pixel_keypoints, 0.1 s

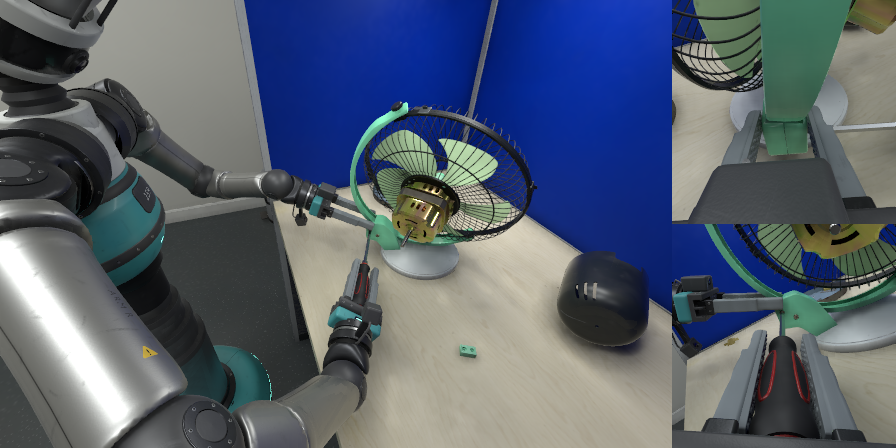R 57 91 612, 21 -61 76, 88 45 11, 30. L 78 -12 730, 94 35 7, -16 59 -79, 38. Camera 507, -3 -81 -58

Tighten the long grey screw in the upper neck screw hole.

R517631515527554512533563513 L484468489530504493532488480
